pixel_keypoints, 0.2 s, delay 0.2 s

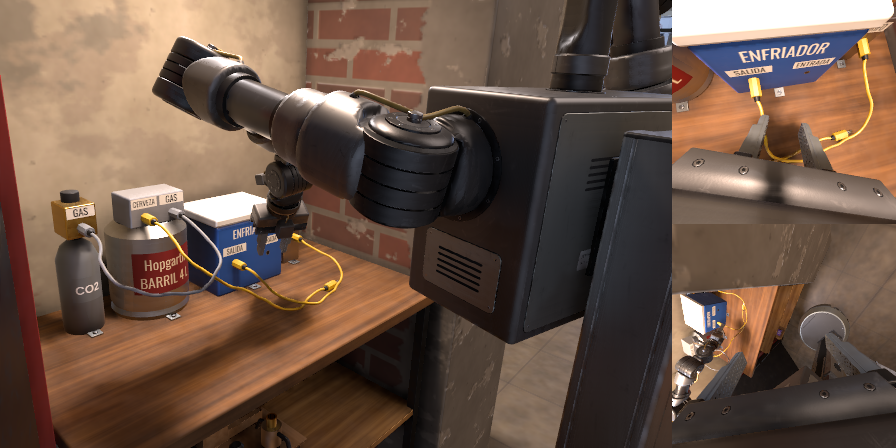R 488 -252 997, -42 84 35, 90 44 3, 110. L -142 52 1126, -25 69 68, 90 -10 43, 42. Camera 534, 5 -95 -31

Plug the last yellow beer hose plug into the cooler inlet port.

R783220500 L452481505468535502440534525
